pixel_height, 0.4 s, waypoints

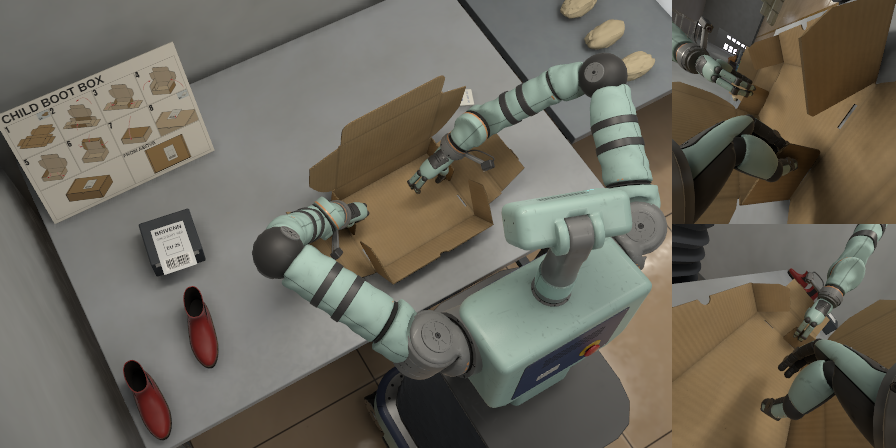R 269 1604 849, 0 100 1, -90 0 -43, 41, tips 12 12 104, 18 67 105, 3 66 105. L 88 1647 773, -13 97 22, -86 0 -51, 0, tips 13 -34 104, 18 -44 105, 3 -43 105. Base. Camera 1696, 3 91 42, 100 -3 0

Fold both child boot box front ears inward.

R465176131499493499489t501509499i500493499m500496500 L349220045499500500500t505478490i498514493m501506497 B500500501
